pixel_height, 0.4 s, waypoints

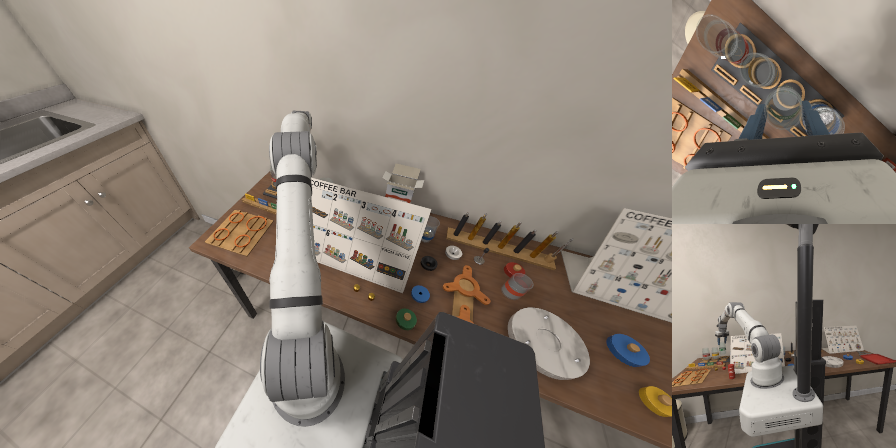R -145 585 887, -10 97 24, 93 1 37, 51. Base. Head -66 47. Camera 757, 0 73 68, 100 0 0

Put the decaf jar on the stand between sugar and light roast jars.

R304169144501501500490 B500500500 E500500
